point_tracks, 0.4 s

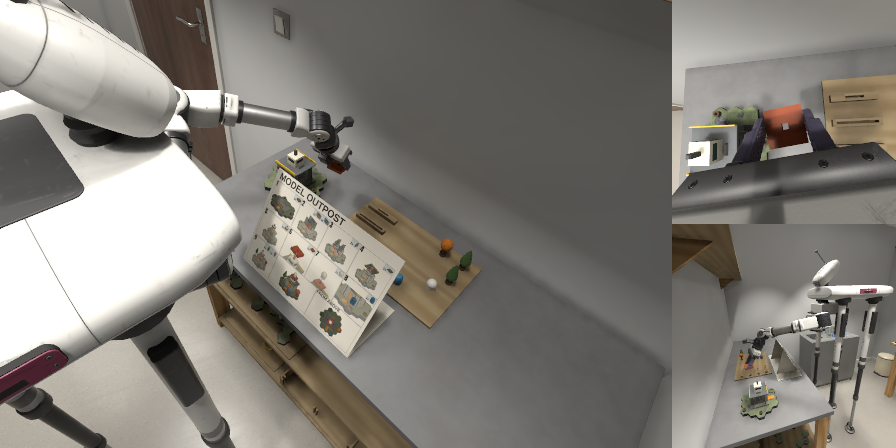R 10 -194 1211, 25 27 93, 81 46 -35, 51. Base. Camera 931, 7 -67 -74
0: (328.0, 143.8, 1.100)
1: (329.1, 156.7, 1.224)
2: (347.6, 165.9, 1.199)
base: (0.000, 0.000, 0.000)

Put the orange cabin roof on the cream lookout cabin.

0: (296.5, 122.6, 1.109)
1: (303.4, 138.3, 1.232)
2: (318.8, 147.3, 1.205)
